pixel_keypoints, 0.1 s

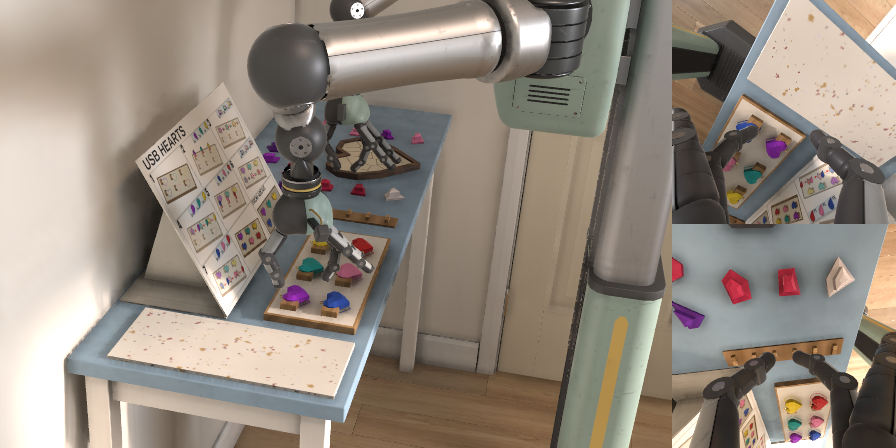R 20 -124 2014, -2 95 30, 97 8 -21, 19, tips 0 -19 144, 23 103 129, 0 18 146, -23 99 132. L -52 81 1539, 0 89 46, -95 13 -27, 59, tips 0 39 145, 23 -101 130, 0 -38 147, -23 -100 131. Base. Camera 1669, 5 -90 -44

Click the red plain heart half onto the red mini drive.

R510323500499408500519410500t500500500i500500500m500499500r500505496 L452493466427604466480591468t500500500i500499499m500500500r500497497
